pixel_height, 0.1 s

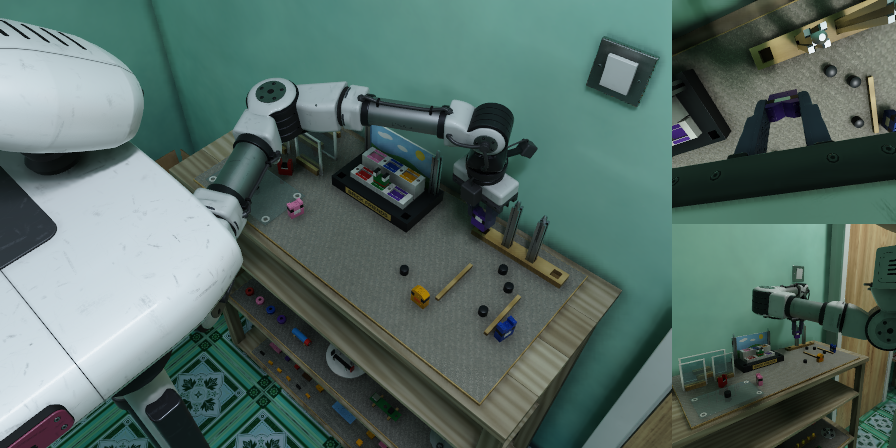R 245 828 741, 10 99 7, 63 -1 -78, 31. Base. Camera 946, -3 75 66, 100 4 0

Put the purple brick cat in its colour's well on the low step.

R454197126500495501469 B500500500
